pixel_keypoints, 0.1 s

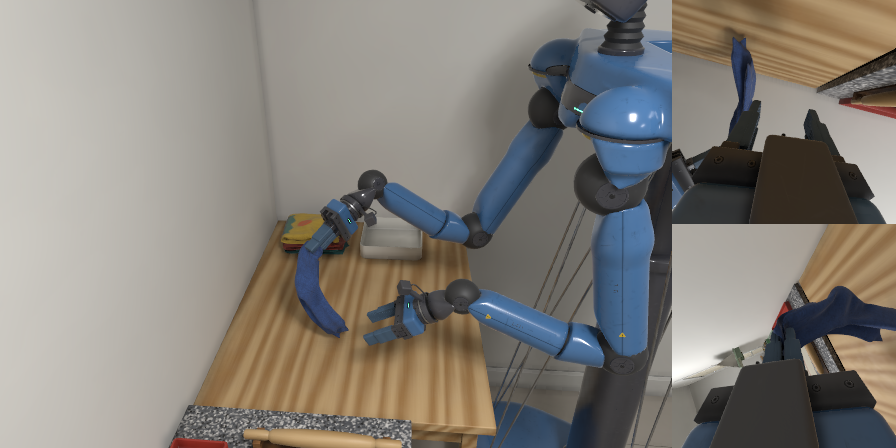R -55 59 1272, -66 71 -25, 37 59 72, 8. L 84 238 1214, -83 38 42, -16 55 -82, 62. Base. Camera 937, -5 -88 -48

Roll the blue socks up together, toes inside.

R509491502475540506479548502 L581639505533682505537644505 B500500500
